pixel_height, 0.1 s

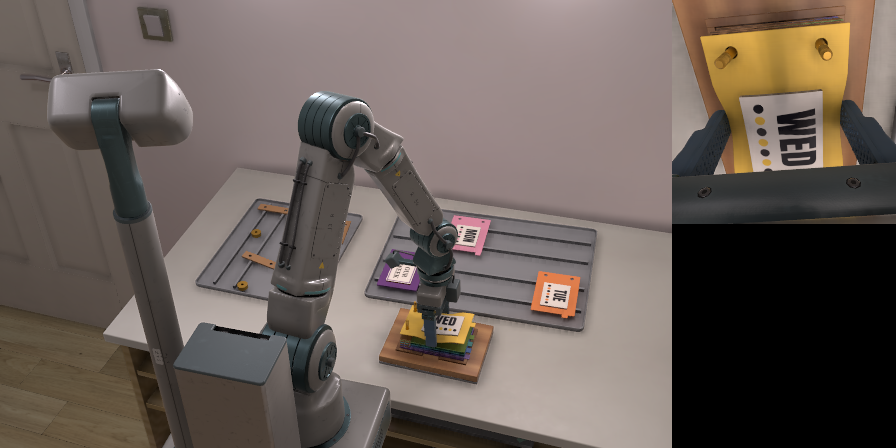R 125 1221 1299, 3 100 -3, 35 2 94, 87. Base. Camera 1285, -4 59 80, 100 6 0

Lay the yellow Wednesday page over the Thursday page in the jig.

R437325061500500500499 B500500500
